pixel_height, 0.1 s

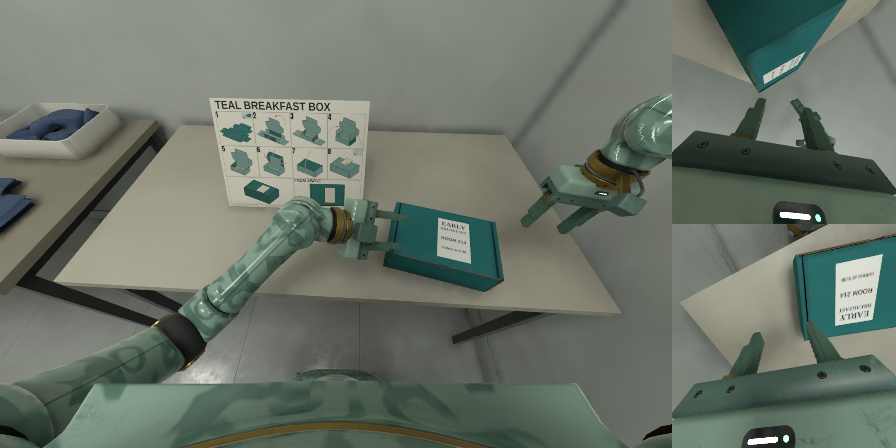R 431 374 267, -3 100 -6, -97 -2 22, 60. L 128 390 257, 93 35 13, 17 -70 69, 50. Base. Head 0 54. Camera 551, 0 81 58, 100 0 0

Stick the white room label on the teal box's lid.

done
